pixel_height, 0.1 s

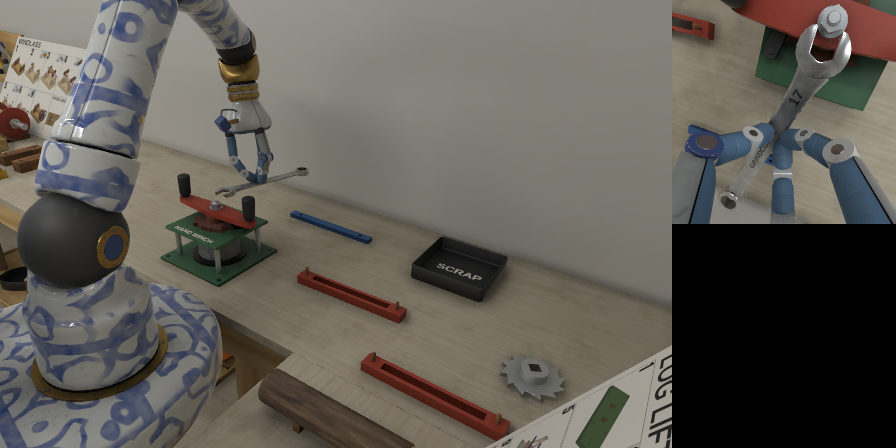R -148 380 944, 14 97 -18, -64 22 74, 4, tips 0 -19 146, 5 2 145, -5 2 145. Base. Camera 517, 1 46 89, 100 -3 0

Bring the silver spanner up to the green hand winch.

R255180126501500500512t500520489i476487480m524487480 B500500500
